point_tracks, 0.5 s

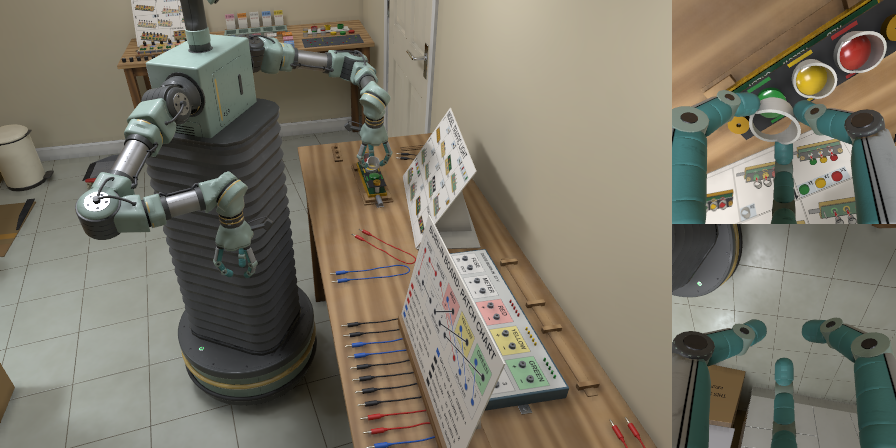R -252 117 1412, 2 82 57, -9 57 -81, 35, tips 0 -25 147, 22 13 147, -22 13 147. L 125 -216 1827, 2 70 72, -15 -71 69, 37, tips 0 18 146, 27 -16 146, -26 -15 147. Base. Camera 1016, -4 -81 -58
0: (232.7, 230.6, 1.343)
1: (241.0, 261.2, 1.435)
2: (236.1, 274.7, 1.390)
3: (0.000, -0.025, 0.147)
4: (0.022, 0.013, 0.147)
5: (-0.022, 0.013, 0.147)
10: (373.1, 130.0, 1.741)
11: (370.4, 154.0, 1.846)
12: (373.6, 164.4, 1.807)
13: (0.000, 0.018, 0.146)
14: (0.027, -0.016, 0.146)
15: (-0.026, -0.015, 0.147)
base: (0.000, 0.000, 0.000)

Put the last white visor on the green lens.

0: (232.7, 230.7, 1.343)
1: (241.0, 261.3, 1.434)
2: (236.1, 274.8, 1.390)
10: (373.7, 135.8, 1.756)
11: (371.7, 161.1, 1.855)
12: (374.0, 168.6, 1.825)
13: (0.000, 0.016, 0.145)
14: (0.021, -0.013, 0.144)
15: (-0.020, -0.014, 0.145)
